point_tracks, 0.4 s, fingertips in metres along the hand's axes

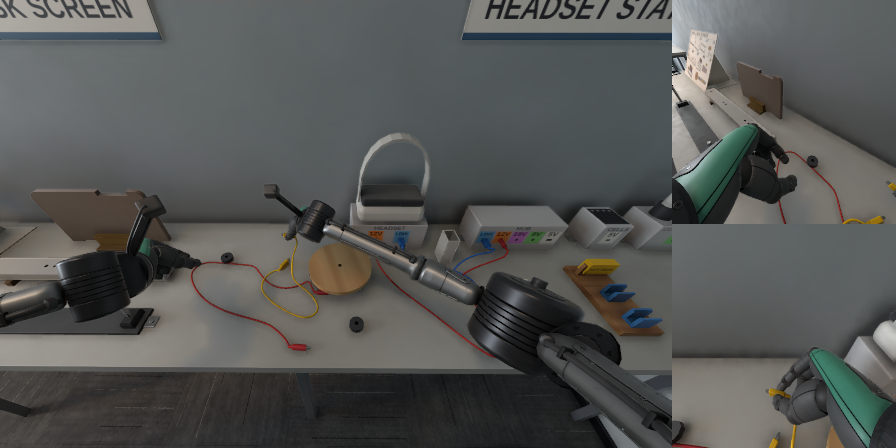R -120 27 667, -53 53 66, 32 -60 74, 0, tips 16 36 124, 16 55 125, 6 44 65, -10 43 57, -22 41 52. L -297 71 505, 31 26 92, 86 33 -38, 9, tips 15 -30 125, 15 -63 126, 6 -43 74, -10 -40 66, -22 -39 60. Base. Head 0 35. Camera 522, 0 -75 -66
0: (311.3, 207.3, 0.587)
1: (288.3, 235.5, 0.659)
2: (291.6, 230.7, 0.674)
3 thumb: (0.016, 0.036, 0.124)
4 index: (0.016, 0.055, 0.125)
5 middle: (0.006, 0.044, 0.065)
6 ring: (-0.010, 0.043, 0.057)
7 little: (-0.022, 0.041, 0.052)
10: (122.7, 248.4, 0.395)
11: (192.0, 260.9, 0.499)
12: (182.8, 255.4, 0.510)
13 thumb: (0.015, -0.030, 0.125)
14 index: (0.015, -0.063, 0.126)
15 middle: (0.006, -0.043, 0.074)
16 ring: (-0.010, -0.040, 0.066)
17 little: (-0.022, -0.039, 0.060)
base: (0.000, 0.000, 0.000)
head: (0.001, 0.612)

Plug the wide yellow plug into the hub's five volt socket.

0: (321.3, 212.1, 0.509)
1: (290.8, 243.7, 0.574)
2: (295.7, 239.5, 0.590)
3 thumb: (0.017, 0.047, 0.120)
4 index: (0.018, 0.044, 0.121)
5 middle: (0.006, 0.044, 0.064)
6 ring: (-0.011, 0.043, 0.056)
10: (195.3, 249.4, 0.444)
11: (244.9, 261.0, 0.547)
12: (235.6, 255.8, 0.559)
13 thumb: (0.015, -0.029, 0.125)
14 index: (0.015, -0.064, 0.126)
17 little: (-0.021, -0.039, 0.060)
